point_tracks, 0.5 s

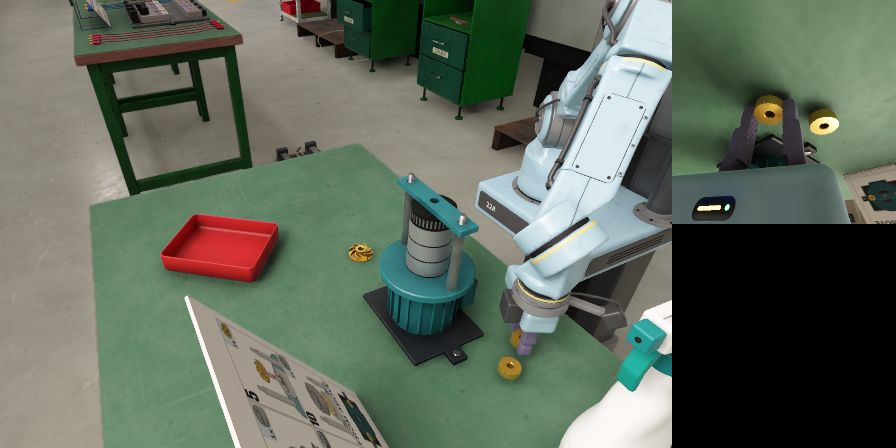R 269 173 649, 3 81 58, -7 58 -81, 27. Camera 1364, -2 -81 -58
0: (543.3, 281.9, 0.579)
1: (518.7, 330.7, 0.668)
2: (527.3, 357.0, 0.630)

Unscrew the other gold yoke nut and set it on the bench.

0: (543.4, 282.7, 0.579)
1: (517.5, 327.4, 0.674)
2: (528.8, 362.2, 0.624)
